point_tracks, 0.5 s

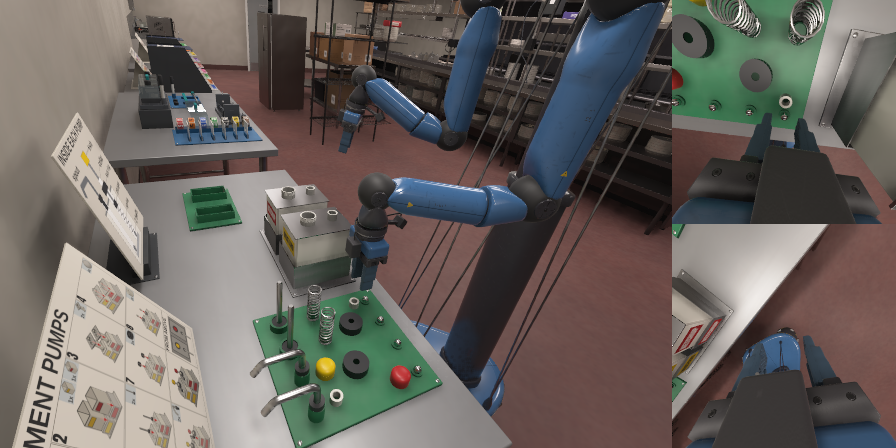R 31 -266 1146, -25 81 54, 21 -50 84, 54. L 60 126 776, -9 85 52, -40 -51 77, 34. Base. Camera 589, 9 -85 -52
0: (353.7, 110.6, 1.081)
1: (341.9, 148.5, 1.115)
2: (346.0, 142.0, 1.177)
10: (368.3, 234.3, 0.714)
11: (355.7, 270.4, 0.796)
12: (366.4, 285.2, 0.755)
base: (0.000, 0.000, 0.000)

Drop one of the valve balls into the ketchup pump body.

0: (353.5, 110.6, 1.081)
1: (341.8, 148.5, 1.115)
2: (345.9, 142.0, 1.177)
10: (373.9, 245.9, 0.745)
11: (361.1, 279.5, 0.828)
12: (372.4, 294.0, 0.787)
base: (0.000, 0.000, -0.001)
